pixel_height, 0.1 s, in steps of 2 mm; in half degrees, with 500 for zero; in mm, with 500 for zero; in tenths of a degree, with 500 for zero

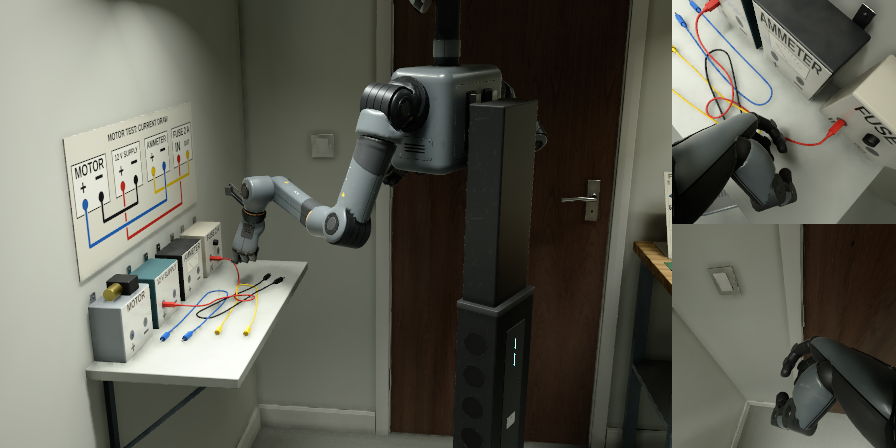R 129 499 2262, -64 76 9, 30 14 95, 11, tips 18 27 108, 26 65 109, 6 44 75, -13 40 67. L -261 610 1910, 3 67 74, 34 -71 62, 11, tips 17 -27 108, 26 -65 109, 6 -44 75, -13 -40 67. Base. Camera 1611, 0 27 96, 100 1 0

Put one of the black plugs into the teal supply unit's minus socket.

R376185556500500500501t500500500i500500500m500500500r500500501 L249251501497516509501t500501500i500500500m500500500r500500500 B500500500
